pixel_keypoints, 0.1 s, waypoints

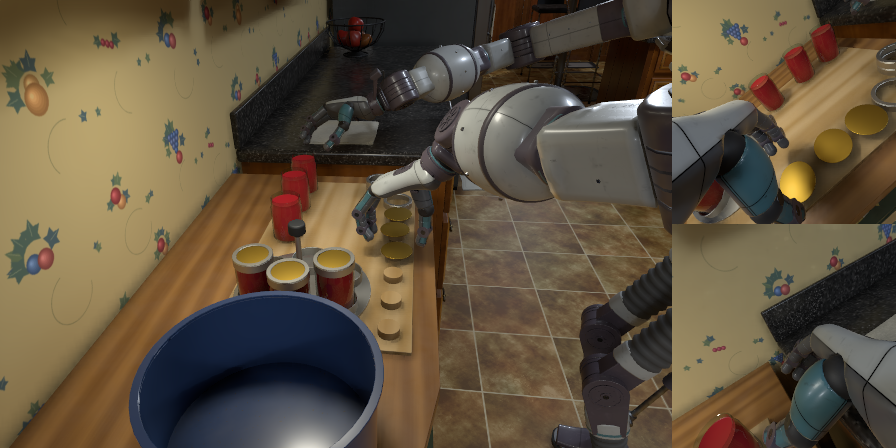R -50 -226 1291, -59 79 -16, -66 -36 66, 78, tips 21 9 153, 30 107 155, 6 107 154. L 115 18 935, 2 86 51, 94 16 -31, 79, tips 21 -8 153, 34 -107 155, 9 -108 155. Base. Camera 551, -4 -87 -50

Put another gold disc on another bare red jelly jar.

R507323499493380497468365501t501500500i500500500 L562428502585520501533506502t500500500i500500500m500499500 B500500500
